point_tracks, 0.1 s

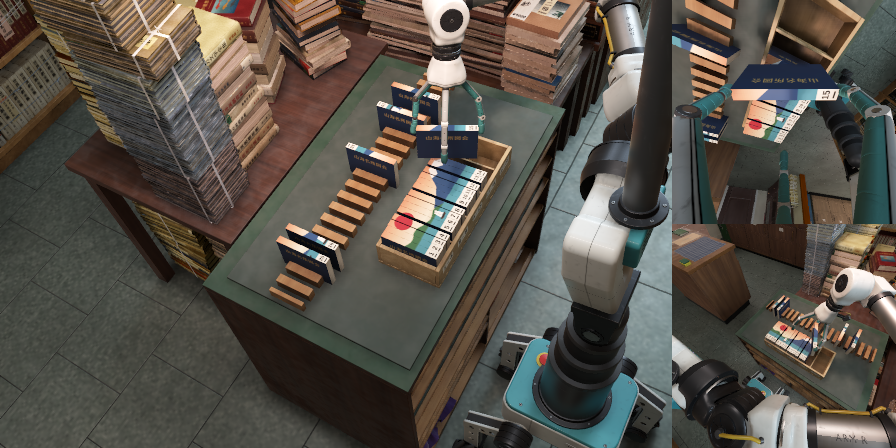R 250 -193 1505, 9 79 61, 77 33 -55, 154, tips 0 -88 200, 76 45 200, -64 37 203. Base. Camera 1397, -15 -56 -81
0: (445.3, 90.5, 1.432)
1: (413.2, 128.7, 1.553)
2: (478.6, 148.8, 1.457)
3: (0.000, -0.088, 0.200)
4: (0.076, 0.045, 0.200)
5: (-0.064, 0.037, 0.203)
base: (0.000, 0.000, 0.000)

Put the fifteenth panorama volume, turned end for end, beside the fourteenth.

0: (458.8, 88.0, 1.433)
1: (431.4, 120.2, 1.562)
2: (475.7, 151.7, 1.457)
3: (-0.001, -0.080, 0.202)
4: (0.067, 0.032, 0.203)
